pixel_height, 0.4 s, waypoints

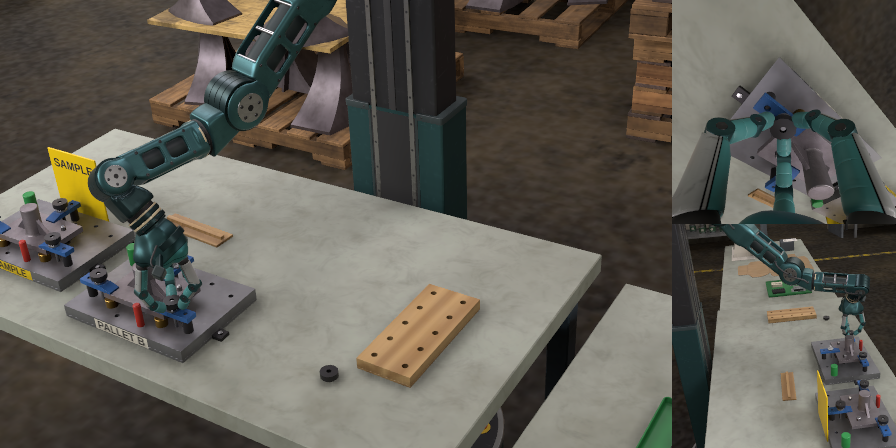R -366 996 1417, 0 100 2, -93 -1 37, 25, tips 0 -22 151, 17 10 152, -18 10 152. Base. Camera 1080, -4 52 85, 100 8 0

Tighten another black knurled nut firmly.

R171298086499607501485t500520490i474486483m526485483 B500500500
